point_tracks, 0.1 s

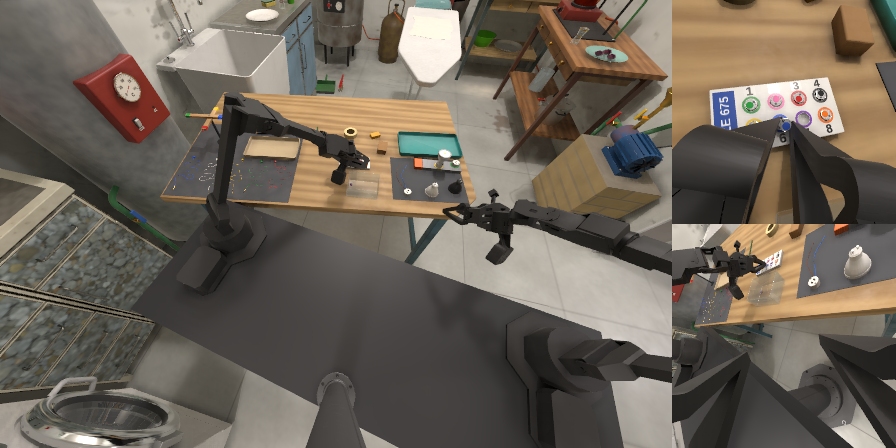R 324 -33 618, -53 -13 84, 85 -4 53, 66. L 75 -254 929, 27 -1 96, 89 40 -24, 10. Camera 691, 0 -52 -85
0: (503.3, 215.5, 0.517)
1: (443.6, 211.3, 0.595)
2: (461.4, 211.1, 0.641)
10: (346.9, 153.4, 0.813)
11: (356.4, 162.9, 0.925)
12: (349.8, 160.5, 0.933)

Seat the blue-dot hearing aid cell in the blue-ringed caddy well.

10: (346.5, 153.5, 0.816)
11: (355.7, 162.9, 0.928)
12: (349.8, 160.7, 0.935)
